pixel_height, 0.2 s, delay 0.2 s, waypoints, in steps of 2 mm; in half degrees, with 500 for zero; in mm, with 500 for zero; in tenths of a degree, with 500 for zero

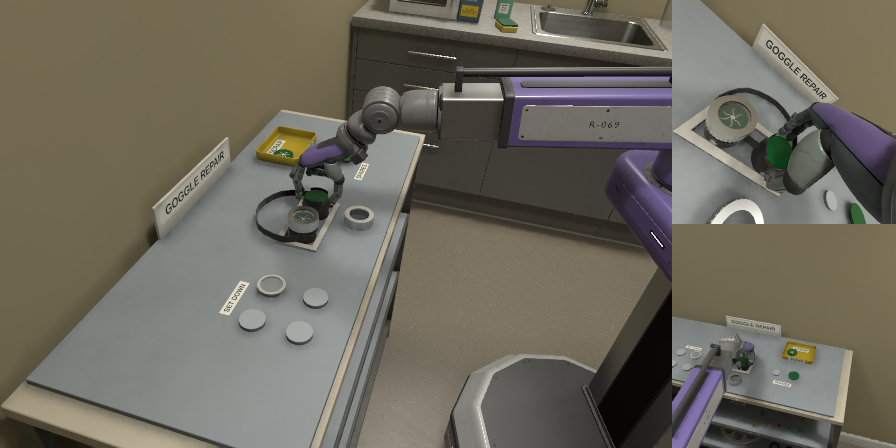R -11 570 855, 0 100 1, -96 -1 29, 54, tips 15 13 122, 24 82 123, 6 82 123, -9 32 77, -18 32 69. Base. Camera 1467, 3 60 80, 100 -5 0

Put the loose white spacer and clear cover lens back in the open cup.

R315189455500500500499t500500500i500500500m500501500r500500500l501500501 B500500500
